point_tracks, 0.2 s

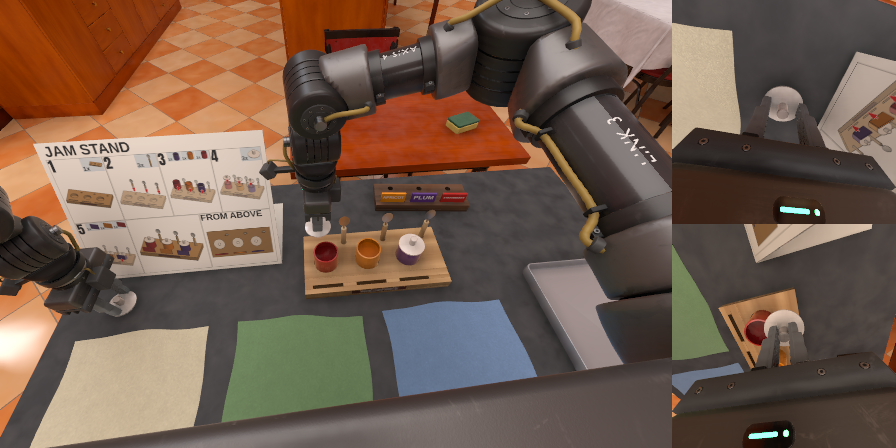R -40 -4 592, -3 60 80, -9 -80 60, 14. L -459 160 583, 4 60 80, -9 -79 60, 35. Base. Head -7 53. Camera 585, 0 -61 -80
0: (314.9, 180.0, 0.497)
1: (316.7, 227.3, 0.582)
2: (315.8, 214.7, 0.602)
10: (70.6, 273.0, 0.487)
11: (121.1, 286.7, 0.600)
12: (111.1, 312.0, 0.567)
base: (0.000, 0.000, 0.000)
head: (-0.121, 0.919)

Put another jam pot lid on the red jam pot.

0: (319.3, 193.1, 0.481)
1: (320.5, 239.4, 0.567)
2: (319.5, 227.2, 0.586)
10: (70.7, 273.0, 0.488)
11: (121.1, 286.7, 0.600)
12: (111.2, 312.0, 0.567)
